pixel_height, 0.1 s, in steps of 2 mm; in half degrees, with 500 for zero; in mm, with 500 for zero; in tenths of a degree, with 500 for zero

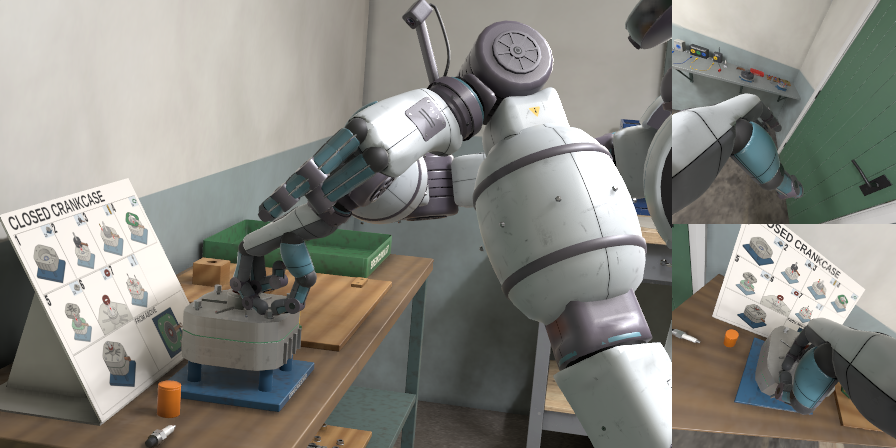R -68 394 1480, 0 100 0, -90 0 44, 0, tips 25 45 133, 27 70 136, 9 55 79. L -34 148 997, -78 61 14, 14 -4 99, 68, tips 21 2 153, 21 -118 155, 9 -54 93. Base. Camera 1380, 1 17 99, 100 -7 0

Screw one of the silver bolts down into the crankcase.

R270314492499501500500t500500500i500502500m500500500 L289193616500500500499t500499500i500500500m500500500 B500500500
